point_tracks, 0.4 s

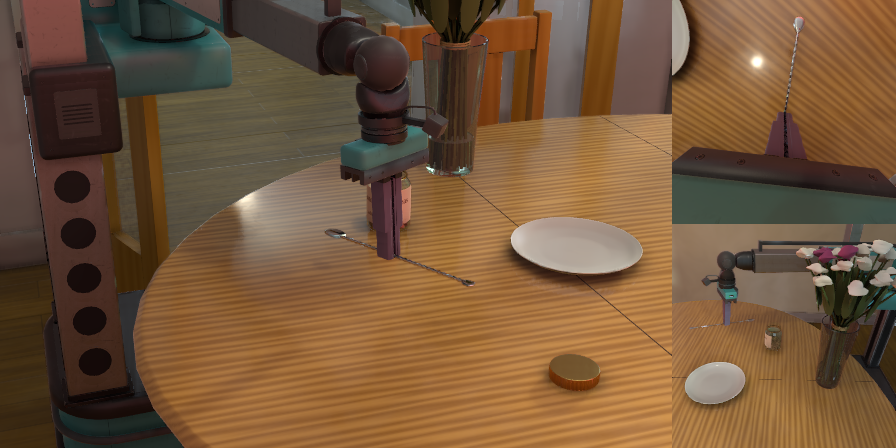R 75 35 1396, 5 93 37, -73 29 -62, 3. Camera 686, -1 -91 -42
0: (384.7, 167.9, 1.351)
1: (393.1, 245.0, 1.403)
2: (382.1, 249.9, 1.389)

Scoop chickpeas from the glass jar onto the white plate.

0: (408.0, 98.2, 1.402)
1: (423.2, 174.4, 1.451)
2: (417.8, 179.1, 1.434)
